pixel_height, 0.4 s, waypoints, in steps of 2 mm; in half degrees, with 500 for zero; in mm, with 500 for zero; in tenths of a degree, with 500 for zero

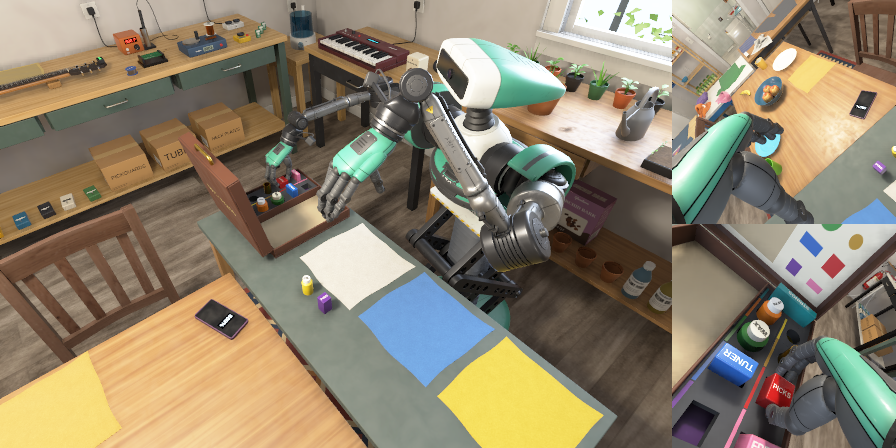R -233 882 1189, -1 100 0, -79 -1 -61, 34, tips 15 21 125, 24 70 126, 7 70 126, -10 43 56, -22 42 51. L 12 472 576, -1 100 0, 89 0 46, 96, tips 15 12 123, 21 -106 124, 4 -106 125, -13 -107 122, -28 -104 102. Base. Camera 1717, -3 68 73, 100 4 0

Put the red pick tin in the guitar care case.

R280179417500500500507t500497500i500503500m500504500r500500500l501499501 L351197622 B500500500
